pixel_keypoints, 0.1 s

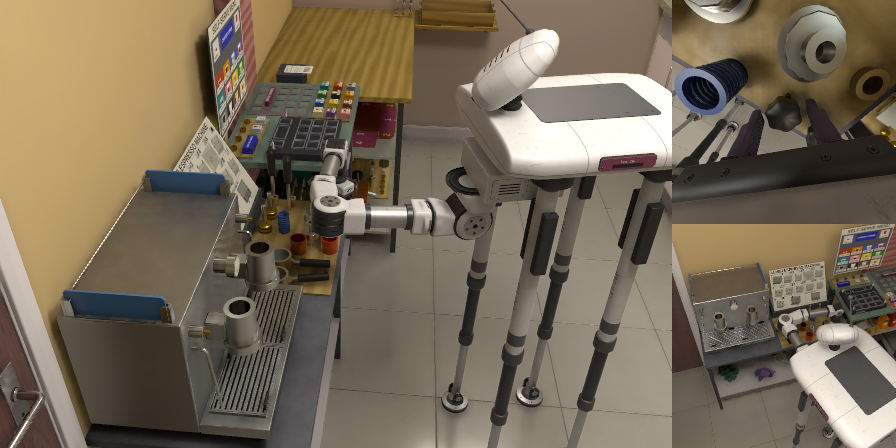R 3 -39 2108, 1 82 57, -68 -41 61, 54. Base. Camera 1211, 0 -82 -57

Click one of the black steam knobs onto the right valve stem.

R500432500504484506496477495 B500500500
